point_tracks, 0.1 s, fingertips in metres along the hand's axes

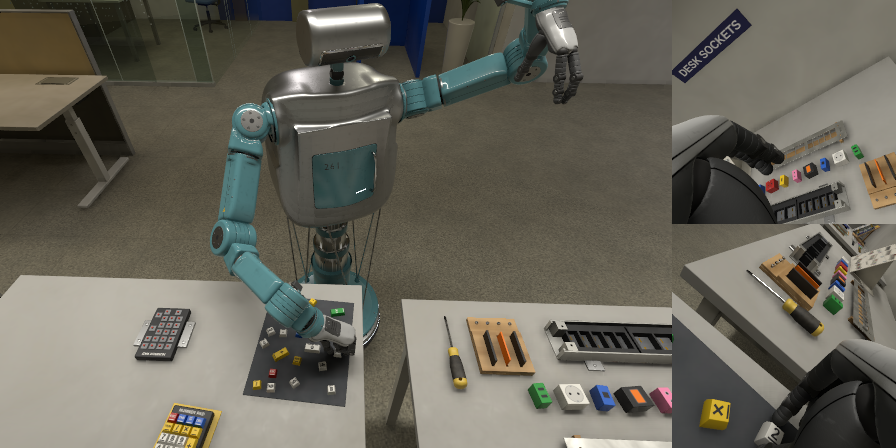R 5 303 851, -1 73 68, 100 7 -6, 10, tips 15 29 125, 15 65 126, 7 44 74. L 421 -286 737, -1 73 68, -35 -64 69, 96, tips 15 12 123, 21 -106 124, 4 -106 125. Base. Camera 819, 0 -73 -68
0: (337.9, 322.1, 0.770)
1: (331.0, 348.7, 0.852)
2: (343.5, 349.9, 0.850)
3 thumb: (0.015, 0.029, 0.125)
4 index: (0.015, 0.065, 0.126)
5 middle: (0.007, 0.044, 0.074)
10: (563.6, 20.5, 0.655)
11: (518.3, 75.4, 0.777)
12: (559.8, 96.3, 0.697)
13 thumb: (0.015, 0.012, 0.123)
14 index: (0.021, -0.106, 0.124)
15 middle: (0.004, -0.106, 0.125)
base: (0.000, 0.000, 0.000)

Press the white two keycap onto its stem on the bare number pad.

0: (337.9, 321.8, 0.769)
1: (332.8, 348.7, 0.851)
2: (341.6, 349.6, 0.849)
3 thumb: (0.015, 0.035, 0.125)
4 index: (0.015, 0.058, 0.126)
5 middle: (0.006, 0.044, 0.073)
10: (563.7, 20.5, 0.655)
11: (518.3, 75.4, 0.777)
12: (559.9, 96.3, 0.697)
